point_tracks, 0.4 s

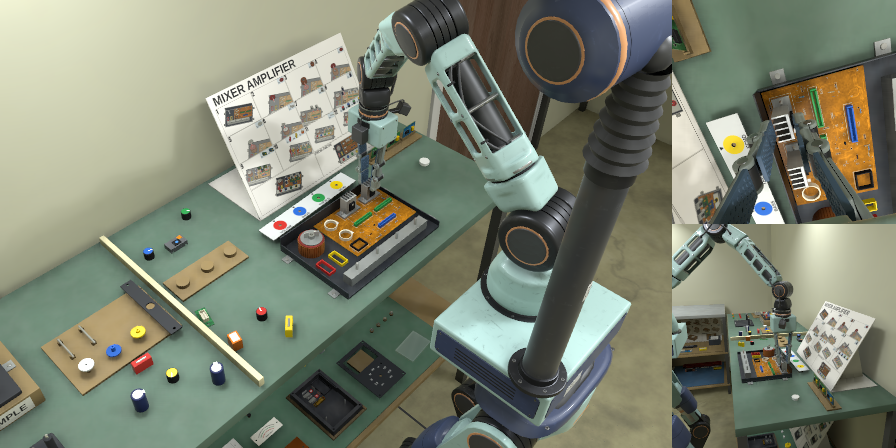R 78 -106 1558, -1 73 69, 72 48 -50, 24. Base. Camera 1904, 1 -73 -68
0: (370.9, 135.0, 1.476)
1: (361.4, 173.0, 1.570)
2: (375.6, 181.6, 1.547)
base: (0.000, 0.000, 0.000)

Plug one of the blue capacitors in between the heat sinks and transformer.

0: (358.6, 131.7, 1.409)
1: (345.6, 171.5, 1.503)
2: (368.3, 180.5, 1.481)
